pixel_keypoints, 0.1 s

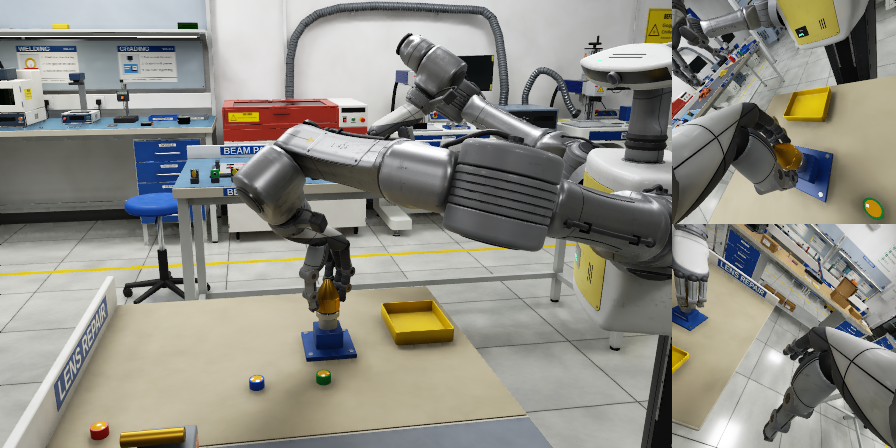R 107 -101 1202, 0 96 27, -100 2 -5, 104, tips 9 -10 133, 25 112 135, 7 113 135, -11 113 131. L -15 117 937, 0 96 28, -61 23 -76, 41, tips 14 -22 134, 25 -79 136, 7 -79 135, -11 -79 131. Camera 1282, 0 -96 -28

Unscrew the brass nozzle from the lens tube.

R552337500 L489500499484613507496601492t502491501i500507500m500506500r500506500
